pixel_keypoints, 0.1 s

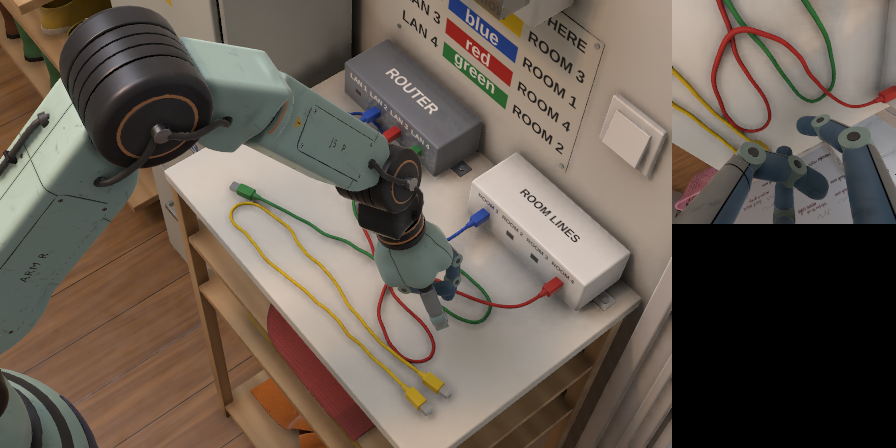R 125 102 1252, 32 62 72, 91 3 -42, 33, tips 0 28 102, 19 12 147, -20 12 147. Base. Camera 1149, 0 -58 -82

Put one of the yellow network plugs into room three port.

R567558494578647490610660484t500500500i500500500m500500500 B500500500
